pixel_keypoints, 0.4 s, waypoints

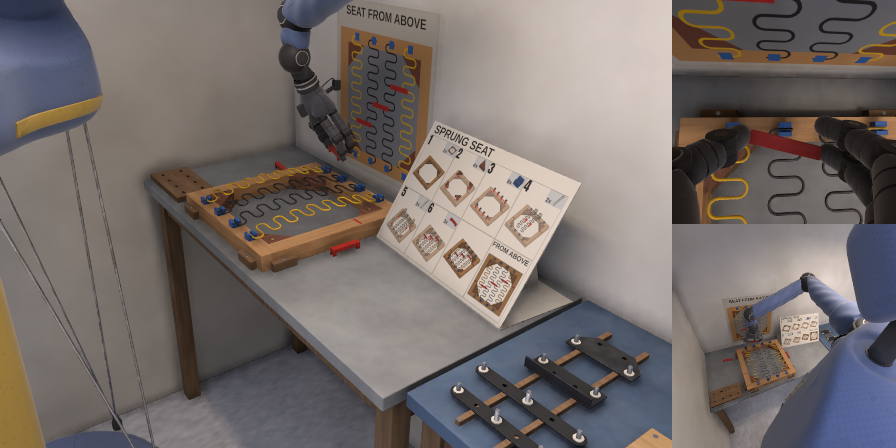R 0 -205 1653, 38 74 56, 51 33 -79, 65, tips 0 -44 176, 15 39 178, -15 47 178. Base. Camera 696, 0 -89 -45

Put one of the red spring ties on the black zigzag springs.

R449344442460398444477407453t500506499i500500500m500491499 B500500500
